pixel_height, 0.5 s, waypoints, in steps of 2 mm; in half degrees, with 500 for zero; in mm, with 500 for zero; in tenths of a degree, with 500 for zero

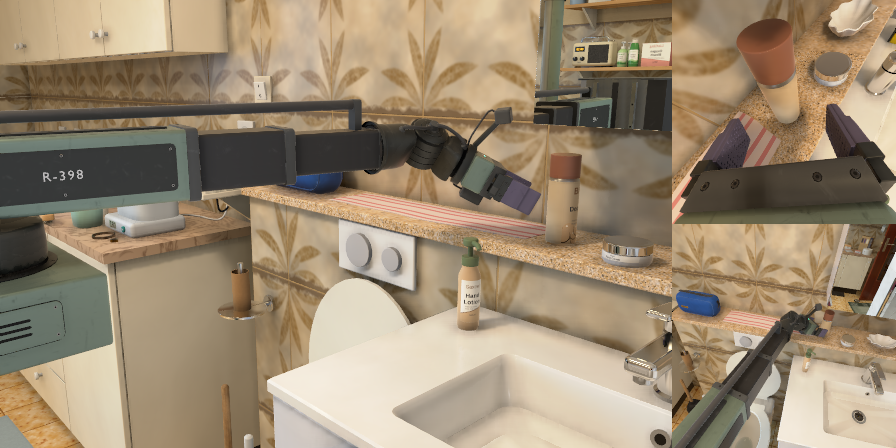R 304 193 1013, 88 45 -14, -16 0 -99, 94. Base. Camera 1287, 0 23 97, 100 1 0

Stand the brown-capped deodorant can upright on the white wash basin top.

R558195547 B500500500
